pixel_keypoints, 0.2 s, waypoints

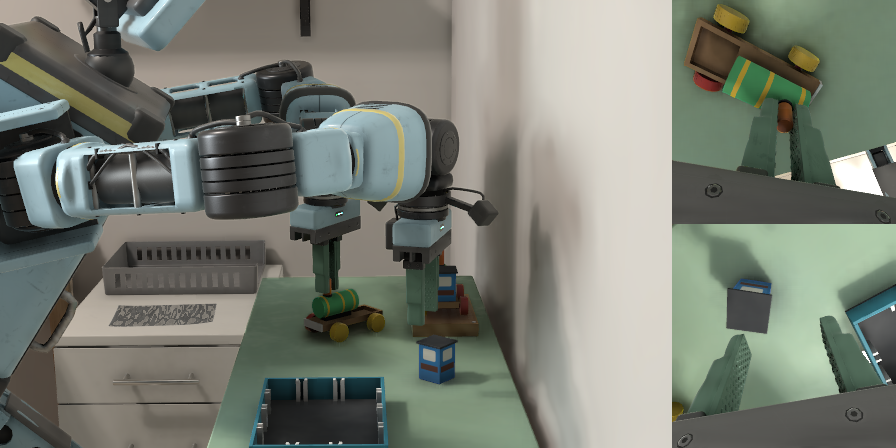R 111 107 1401, 2 98 21, -34 20 -92, 54. L -13 86 1613, 1 97 23, -59 19 -78, 11. Base. Camera 509, -2 -98 -21

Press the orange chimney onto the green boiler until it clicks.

R585486500 L489471501481596497499584504
